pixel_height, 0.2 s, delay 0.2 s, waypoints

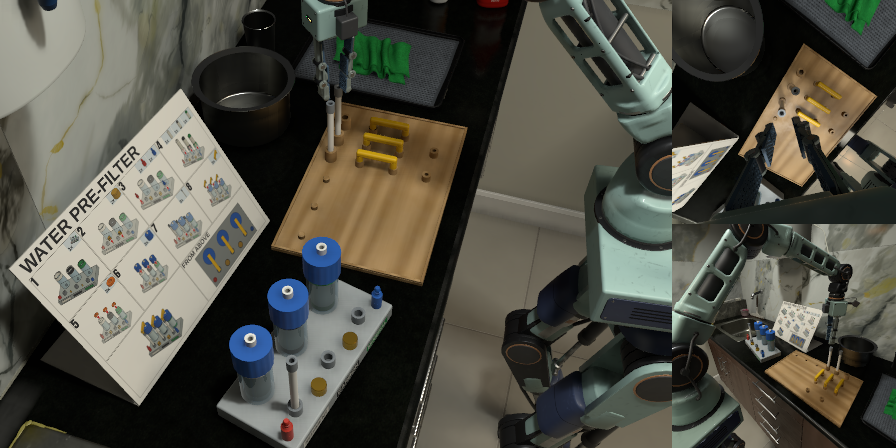R 0 875 1097, 0 100 1, 87 -1 50, 31. Base. Camera 1082, 0 75 66, 100 0 0

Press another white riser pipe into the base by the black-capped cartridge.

R337071190501500500500 B500501500
